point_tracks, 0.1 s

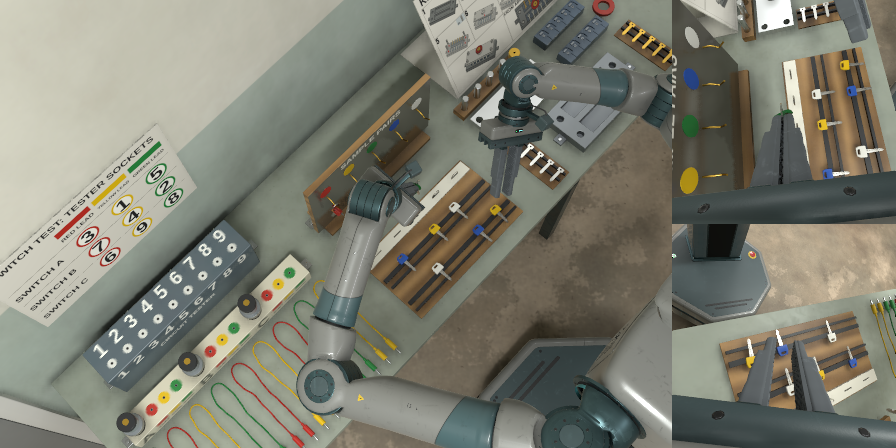R 359 -74 1779, -4 85 53, -91 18 -37, 20. L 157 -73 1729, 36 -13 92, 73 66 -19, 1. Base. Camera 1813, -8 -34 -94
0: (509.0, 138.8, 1.715)
1: (508.1, 187.2, 1.786)
2: (492.7, 190.3, 1.771)
10: (392.7, 193.9, 1.618)
11: (413.1, 191.9, 1.727)
12: (405.7, 185.4, 1.731)
base: (0.000, 0.000, 0.000)

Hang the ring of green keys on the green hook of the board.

0: (510.9, 159.1, 1.718)
1: (510.9, 193.7, 1.816)
2: (496.6, 201.0, 1.804)
10: (399.8, 173.8, 1.632)
11: (406.5, 186.9, 1.749)
12: (399.6, 180.7, 1.752)
